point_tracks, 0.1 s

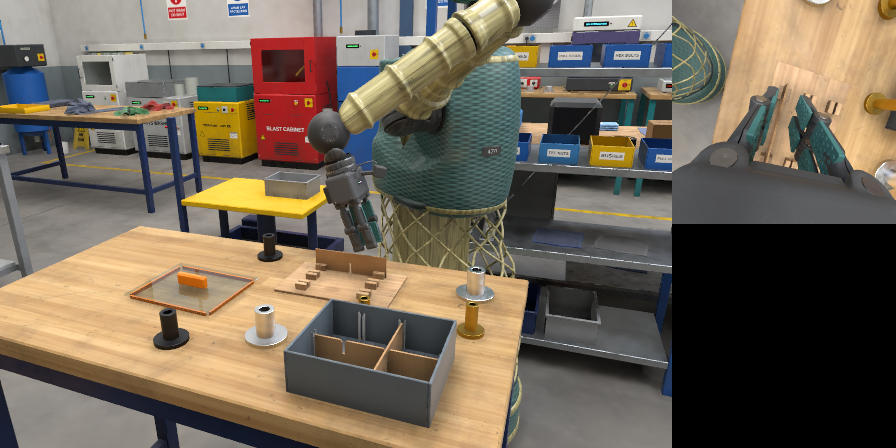R 63 30 1097, 34 92 18, -38 31 -87, 26. Base. Camera 1362, -2 -94 -33
0: (346.2, 183.7, 1.075)
1: (369.0, 234.0, 1.117)
2: (361.7, 241.4, 1.077)
base: (0.000, 0.000, 0.000)

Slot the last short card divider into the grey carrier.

0: (346.1, 186.7, 1.077)
1: (368.9, 236.8, 1.119)
2: (361.6, 244.3, 1.079)
